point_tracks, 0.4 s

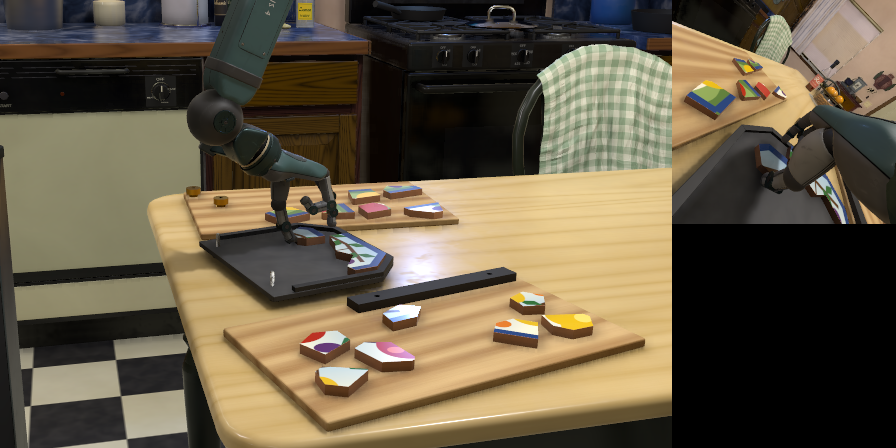R -38 3 1392, 17 91 39, 86 -32 39, 37, tips 15 11 125, 15 82 126, 6 44 74. Base. Camera 1198, 2 -96 -29
0: (294.7, 149.8, 1.346)
1: (292.9, 231.1, 1.381)
2: (325.8, 218.8, 1.403)
3: (0.015, 0.011, 0.125)
4: (0.015, 0.082, 0.126)
5: (0.006, 0.044, 0.074)
base: (0.000, 0.000, 0.000)

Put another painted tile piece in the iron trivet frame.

0: (306.1, 148.6, 1.355)
1: (304.2, 229.4, 1.390)
2: (336.5, 217.3, 1.412)
3: (0.015, 0.012, 0.125)
4: (0.015, 0.081, 0.126)
